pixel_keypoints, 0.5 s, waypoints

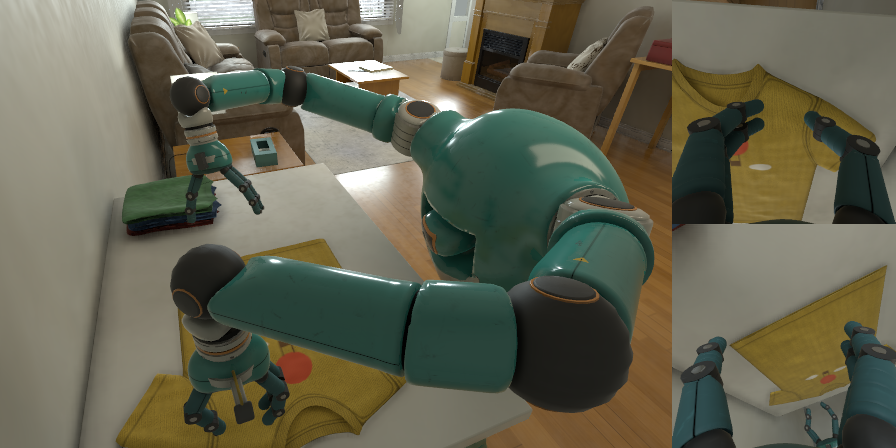R -236 -27 838, 17 92 36, 98 -15 -10, 126, tips 0 -75 146, 12 74 147, -12 74 147. L -121 250 517, 0 83 56, -93 21 -30, 44, tips 0 31 146, 12 -30 147, -12 -30 147. Base. Camera 555, 0 -83 -56

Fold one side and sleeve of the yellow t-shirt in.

R362440410336532407409506483 L392697500379799499433772502t500500500i500500500m500500500 B500500500
